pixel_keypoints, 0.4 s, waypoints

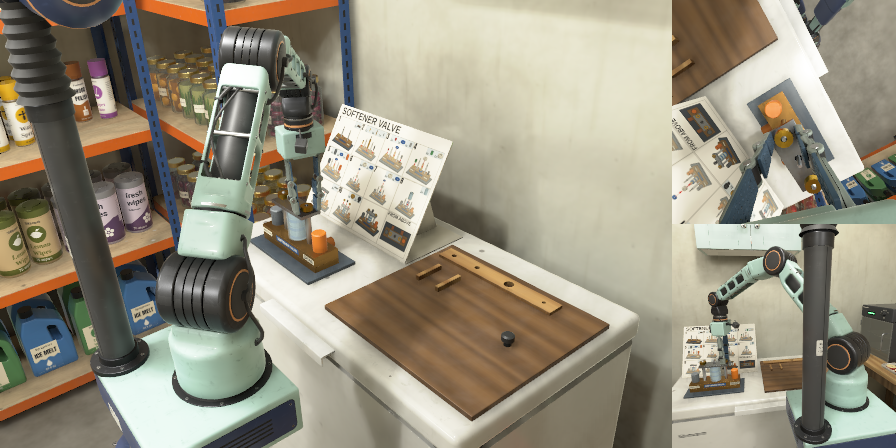R -68 -49 1449, 6 89 46, -93 22 -29, 38. Base. Camera 784, -7 -88 -46

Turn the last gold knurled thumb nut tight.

R465393500474459511464474489 B500500500
